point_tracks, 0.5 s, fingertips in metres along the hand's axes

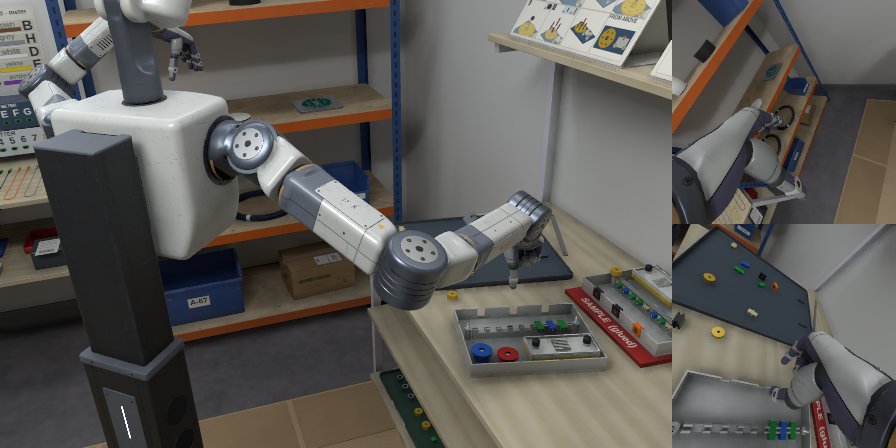R 381 111 1340, 7 90 43, 26 -44 86, 24, tips 15 20 125, 15 74 126, 6 44 73, -10 40 65, -21 39 57. L -407 -413 1689, 6 90 44, -41 42 -81, 96, tips 15 12 123, 21 -106 124, 4 -106 125, -13 -107 122, -28 -104 102. Base. Camera 814, -6 -90 -44
0: (515.2, 224.7, 1.288)
1: (512.2, 280.2, 1.321)
2: (512.5, 269.6, 1.359)
3 thumb: (0.015, 0.020, 0.125)
4 index: (0.015, 0.074, 0.126)
5 middle: (0.006, 0.044, 0.073)
6 ring: (-0.010, 0.040, 0.065)
7 little: (-0.021, 0.039, 0.057)
10: (177.2, 24.4, 1.636)
11: (171.3, 75.3, 1.642)
12: (197.4, 65.7, 1.736)
13 thumb: (0.015, 0.012, 0.123)
14 index: (0.021, -0.106, 0.124)
15 middle: (0.004, -0.106, 0.125)
16 ring: (-0.013, -0.107, 0.122)
17 little: (-0.028, -0.104, 0.102)
base: (0.000, 0.000, 0.000)

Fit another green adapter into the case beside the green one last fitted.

0: (475.7, 202.0, 1.400)
1: (468.6, 252.8, 1.438)
2: (479.0, 245.4, 1.466)
3 thumb: (0.015, 0.019, 0.125)
5 middle: (0.006, 0.044, 0.074)
6 ring: (-0.010, 0.040, 0.066)
7 little: (-0.021, 0.039, 0.059)
10: (177.3, 24.4, 1.636)
11: (171.4, 75.4, 1.642)
12: (197.5, 65.7, 1.736)
